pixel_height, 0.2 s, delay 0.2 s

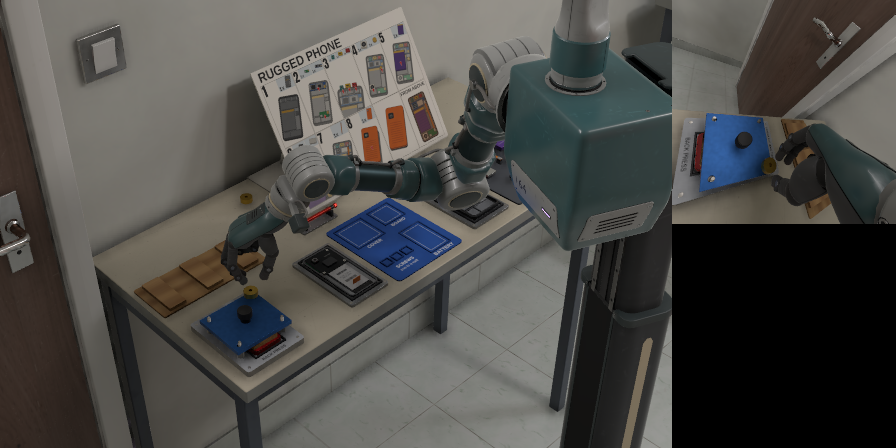R -171 1126 1371, 1 100 1, -100 1 -5, 21, tips 15 30 124, 24 65 125, 6 68 125, -10 40 62, -21 40 56. Base. Camera 1205, -1 60 80, 100 2 0

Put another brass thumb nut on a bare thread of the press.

R257243089500518500513t500492500i500507500m500503500r500500503l500500503 B500500500
